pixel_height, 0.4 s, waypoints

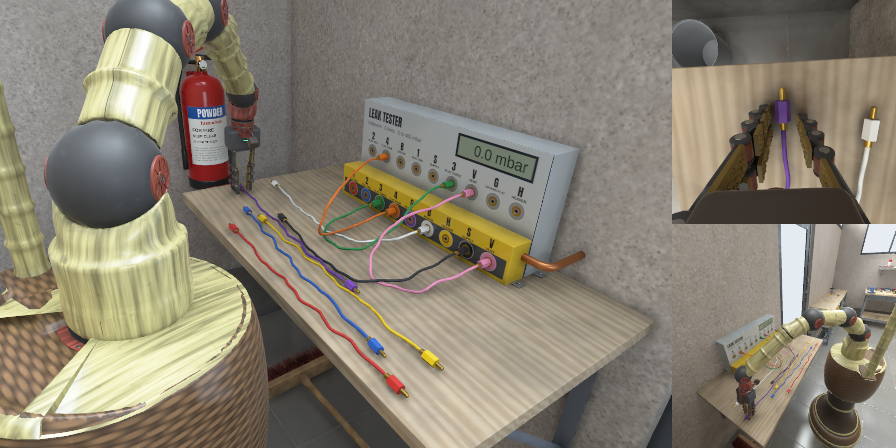R -263 504 1298, -7 99 10, 83 0 55, 30. Base. Camera 527, 2 43 90, 100 -4 0

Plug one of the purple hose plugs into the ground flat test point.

R241183022499500500470 B500500500
